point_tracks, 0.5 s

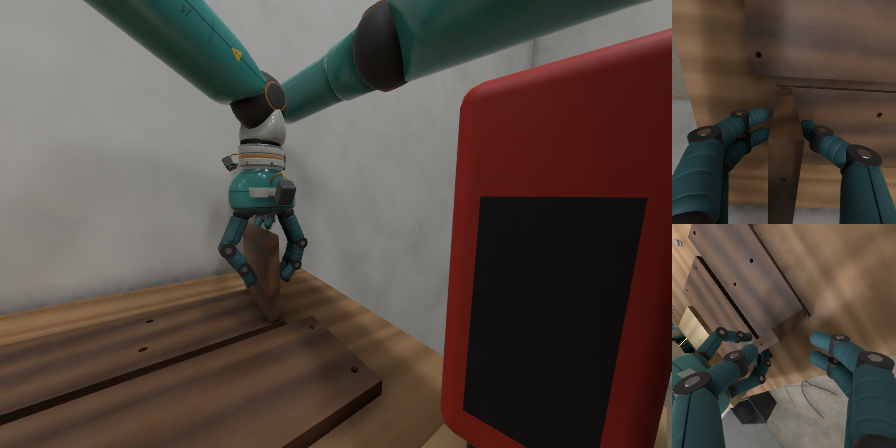R -150 -15 425, 0 96 -29, 1 29 96, 54, tips 0 -36 145, 12 35 147, -12 35 146. L -102 71 330, 0 99 14, -82 8 -56, 31, tips 0 24 145, 12 -24 147, -12 -23 146. Base. Camera 197, 0 -99 -14
0: (261.7, 159.6, 0.460)
1: (248.4, 208.0, 0.390)
2: (262.2, 220.8, 0.460)
3: (0.000, -0.036, 0.145)
4: (0.012, 0.035, 0.147)
5: (-0.012, 0.035, 0.146)
10: (262.2, 188.6, 0.313)
11: (248.4, 274.6, 0.316)
12: (282.6, 267.5, 0.345)
13: (0.000, 0.024, 0.145)
14: (0.012, -0.024, 0.147)
15: (-0.012, -0.023, 0.146)
base: (0.000, 0.000, 0.000)

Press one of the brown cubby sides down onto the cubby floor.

0: (261.2, 166.3, 0.461)
1: (248.7, 216.3, 0.392)
2: (262.6, 227.3, 0.463)
4: (0.012, 0.036, 0.146)
5: (-0.012, 0.036, 0.146)
10: (263.0, 212.0, 0.319)
11: (249.1, 296.5, 0.321)
12: (283.0, 287.8, 0.350)
